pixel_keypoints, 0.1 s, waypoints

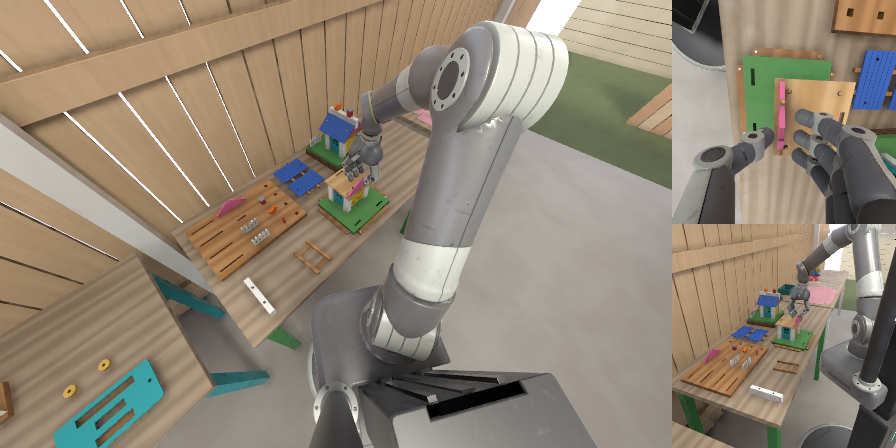R 95 -181 850, -6 49 87, -71 -64 31, 25, tips 0 -25 176, 30 23 178, 0 23 178, -30 23 178. Base. Camera 813, 0 -54 -84

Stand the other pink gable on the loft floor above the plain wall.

R515382469516428470506415475t500499500i500500500m500501500r500500500 B500500500
